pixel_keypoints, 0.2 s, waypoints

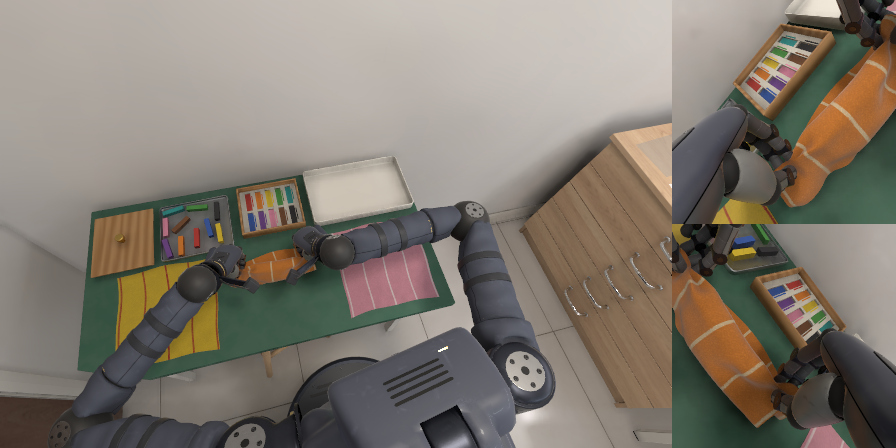R -78 85 931, -3 47 88, -60 -71 36, 1, tips 16 42 122, 20 58 125, 4 58 124, -13 54 122, -27 56 109. L -254 123 910, -3 48 88, -10 87 -48, 0, tips 15 -42 122, 22 -57 125, 4 -58 125, -13 -54 122, -28 -55 110. Base. Camera 924, 3 -47 -88

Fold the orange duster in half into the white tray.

R467514521470545521468541517t501508497i500493498m500498499r500500500l499501500 L392539519401574515404559519t501492497i499507498m500502499r500500500l500500500 B501500500
